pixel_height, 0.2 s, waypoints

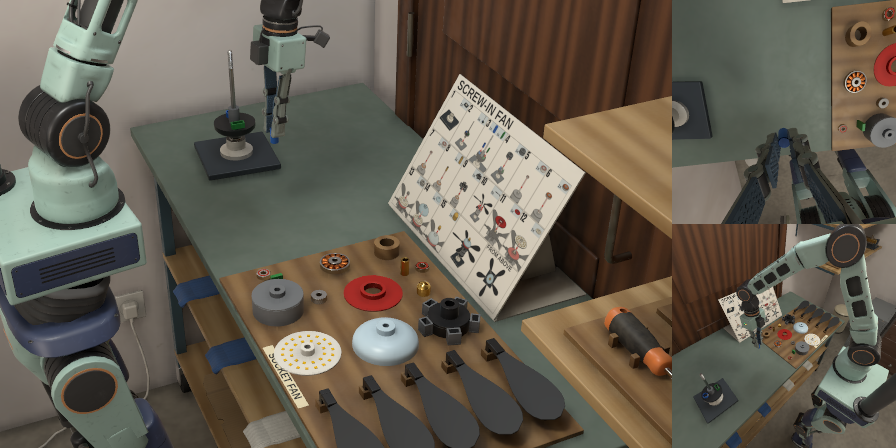R -122 899 1731, -9 99 -7, 54 -1 -84, 14. Base. Camera 1122, 0 54 84, 100 1 0

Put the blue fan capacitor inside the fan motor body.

R264099246500472500486 B500500500
